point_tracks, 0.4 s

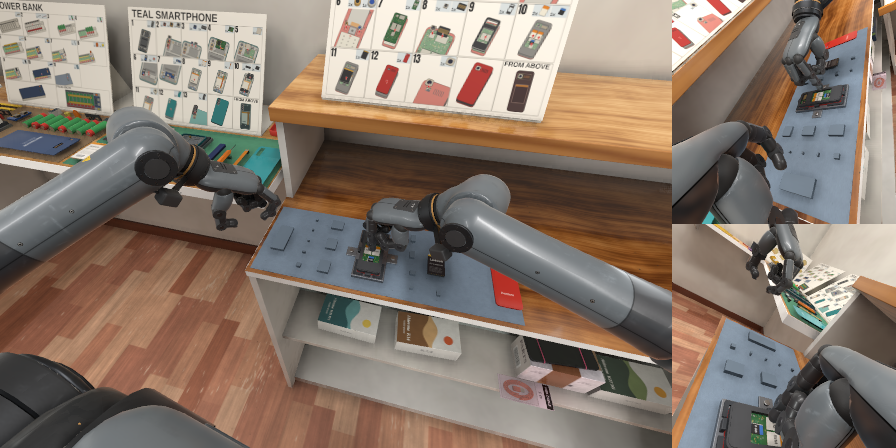R 78 41 599, -21 63 75, -78 -57 26, 0, tips 24 44 80, 23 46 124, 6 44 75, -13 40 67. L -165 -6 565, -1 71 71, -86 36 -37, 25, tips 17 -18 108, 27 -75 109, 6 -44 75, -13 -40 67. Base. Camera 505, 0 -70 -71
0: (395.5, 202.9, 0.509)
1: (377.8, 246.2, 0.596)
2: (369.8, 240.3, 0.601)
3: (0.024, 0.044, 0.080)
4: (0.023, 0.046, 0.124)
5: (0.006, 0.044, 0.075)
6: (-0.013, 0.040, 0.067)
10: (233.5, 167.1, 0.480)
11: (237.0, 224.2, 0.557)
12: (259.5, 215.8, 0.573)
13: (0.017, -0.018, 0.108)
14: (0.027, -0.075, 0.109)
15: (0.006, -0.044, 0.075)
16: (-0.013, -0.040, 0.067)
base: (0.000, 0.000, 0.000)

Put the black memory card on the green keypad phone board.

0: (383.1, 193.5, 0.509)
1: (379.6, 242.4, 0.589)
2: (371.7, 237.1, 0.599)
3: (0.024, 0.044, 0.081)
4: (0.023, 0.045, 0.124)
10: (233.5, 167.0, 0.480)
11: (237.0, 224.1, 0.557)
12: (259.5, 215.7, 0.573)
14: (0.026, -0.075, 0.109)
15: (0.006, -0.044, 0.074)
16: (-0.013, -0.040, 0.066)
